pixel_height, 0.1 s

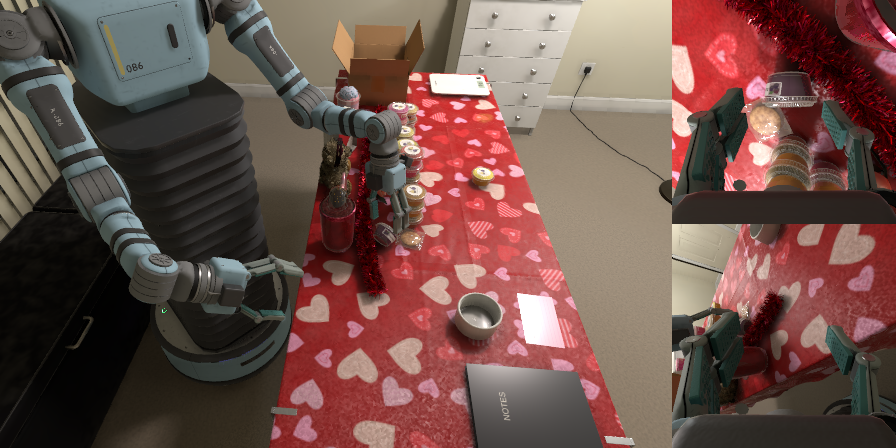R -97 632 465, 80 54 28, -33 77 -54, 82. L 123 697 732, 10 97 -20, -66 22 72, 75. Camera 773, 0 70 72, 100 0 0

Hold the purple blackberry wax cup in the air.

R284291141 L386223057491505498500
